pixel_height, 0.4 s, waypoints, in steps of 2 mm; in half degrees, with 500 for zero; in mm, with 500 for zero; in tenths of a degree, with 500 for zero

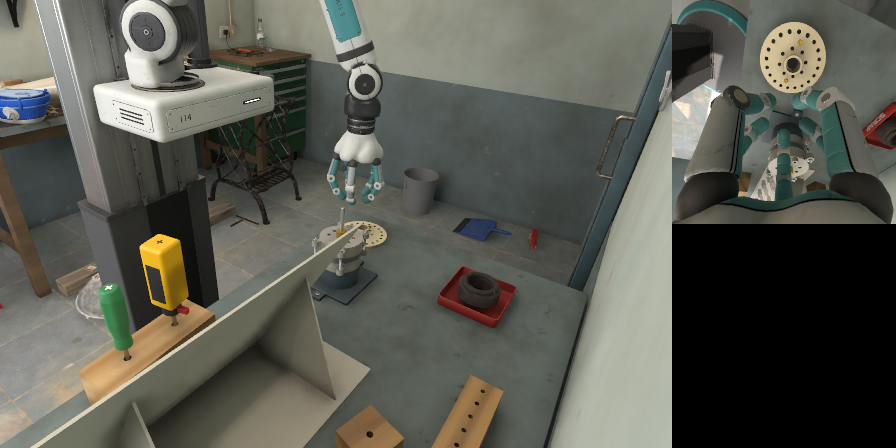R 62 425 883, -1 100 -1, 34 -1 -94, 41, tips 0 -29 147, 27 -9 146, 17 23 146, -17 23 146, -27 -8 146. Base. Camera 1408, 2 50 87, 100 -4 0

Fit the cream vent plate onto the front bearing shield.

R364206467502502499500t500500500i500500500m500501500r500500500l500500500 B500500500
